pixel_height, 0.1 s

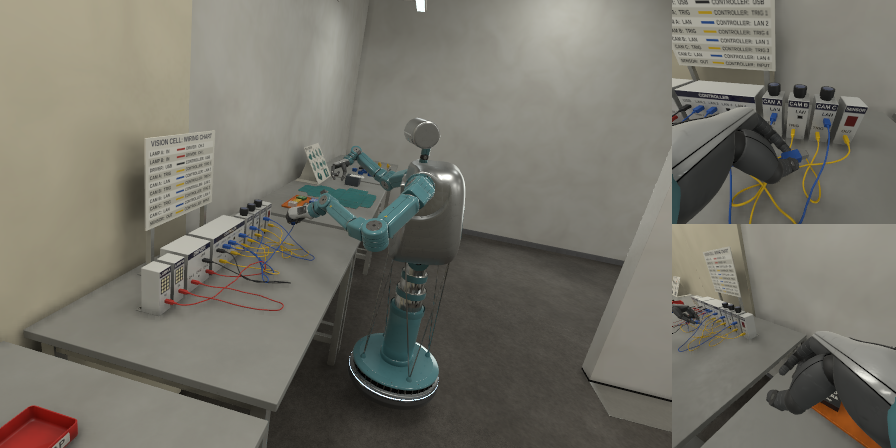R 80 462 2252, 8 74 -66, -99 0 -12, 16, tips 15 25 124, 15 69 125, 7 43 74. L -106 556 1646, -17 74 65, 97 0 25, 2, tips 17 -35 123, 16 -60 125, 7 -45 63. Base. Camera 694, 5 31 95, 99 -14 0

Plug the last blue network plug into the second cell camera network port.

R337177233500500500501t500500500i500500500m500500500 L292221137500499500498t502478491i504524490m500500499 B500500500
